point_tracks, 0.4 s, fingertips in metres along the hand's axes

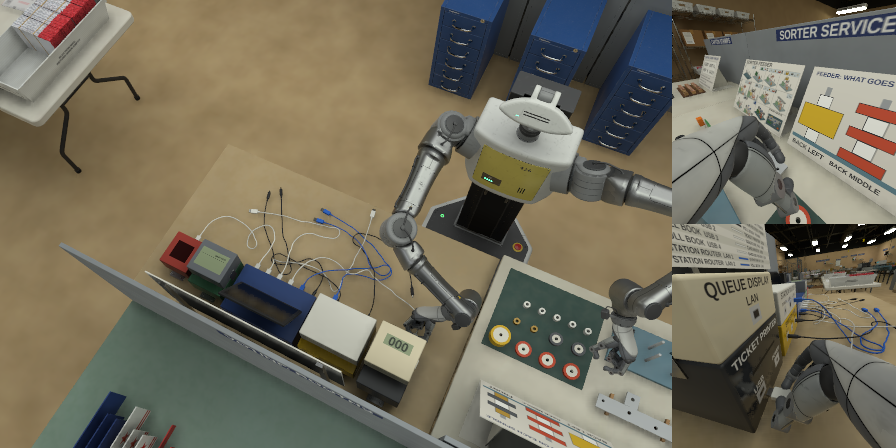R 270 389 1795, -27 84 47, -88 -41 25, 3, tips 18 39 122, 18 65 123, 7 50 65, -12 47 59. L 781 412 1551, -41 63 66, -54 -75 38, 12, tips 16 -31 122, 18 -71 123, 7 -47 80, -11 -43 71. Base. Camera 1838, -5 -43 -90
0: (426.1, 309.7, 1.739)
1: (416.9, 338.1, 1.792)
2: (410.8, 335.0, 1.798)
3 thumb: (0.018, 0.039, 0.122)
4 index: (0.018, 0.065, 0.123)
5 middle: (0.007, 0.050, 0.065)
6 ring: (-0.012, 0.047, 0.059)
10: (630.4, 342.6, 1.471)
11: (594.9, 357.6, 1.557)
12: (602.8, 366.7, 1.545)
13 thumb: (0.016, -0.031, 0.122)
14 index: (0.018, -0.071, 0.123)
15 middle: (0.007, -0.047, 0.080)
16 ring: (-0.011, -0.043, 0.071)
base: (0.000, 0.000, 0.000)

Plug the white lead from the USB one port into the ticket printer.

0: (425.2, 309.8, 1.738)
1: (416.9, 338.5, 1.790)
2: (411.5, 335.9, 1.795)
3 thumb: (0.020, 0.057, 0.113)
4 index: (0.022, 0.046, 0.114)
5 middle: (0.007, 0.048, 0.067)
6 ring: (-0.012, 0.046, 0.060)
10: (630.4, 342.6, 1.471)
11: (594.9, 357.6, 1.557)
12: (602.8, 366.6, 1.545)
13 thumb: (0.017, -0.031, 0.122)
